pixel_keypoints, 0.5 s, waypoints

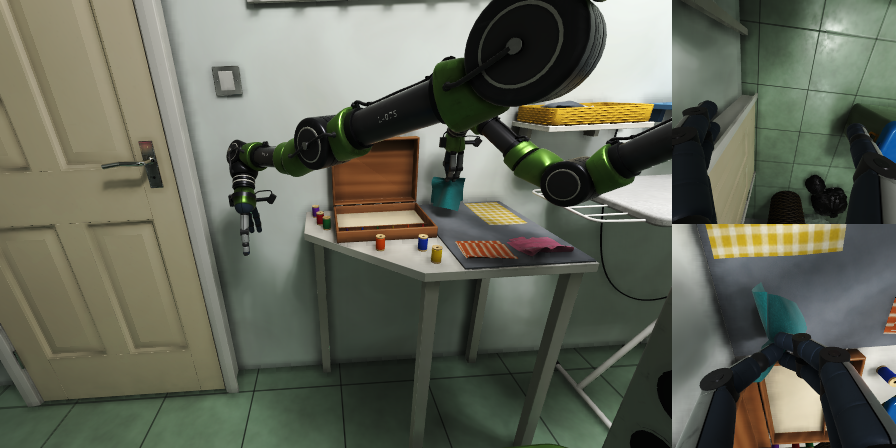R 381 -154 1055, 4 92 38, 6 38 -92, 0, tips 0 -10 144, 12 -1 145, -12 1 145. L -245 41 914, 4 92 38, 7 38 -92, 126, tips 0 75 145, 12 -74 147, -12 -74 147. Base. Camera 1200, -4 -92 -39

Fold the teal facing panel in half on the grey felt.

R618390490611439505615445498t500527484i500480487m500480487 L409461499410537500419505500 B500500500
